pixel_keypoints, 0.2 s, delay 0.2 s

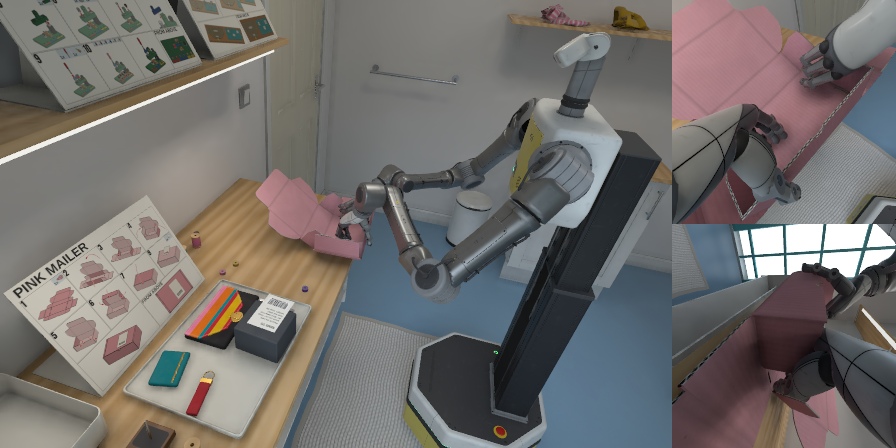R 34 -50 1582, -83 35 44, -25 47 -85, 11, tips 17 44 135, 25 87 135, 6 55 135, -11 55 132. L 79 56 1420, 27 81 53, 82 10 -57, 72, tips 11 -7 134, 25 -96 136, 7 -96 134, -11 -91 131. Base. Camera 851, 7 -83 -55

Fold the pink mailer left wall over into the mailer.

R534463501508479498507482504t499500500i500492500m501500500r500500500 L513483503532527504513523500t500499501i500501500m500500502r500500500 B500500500
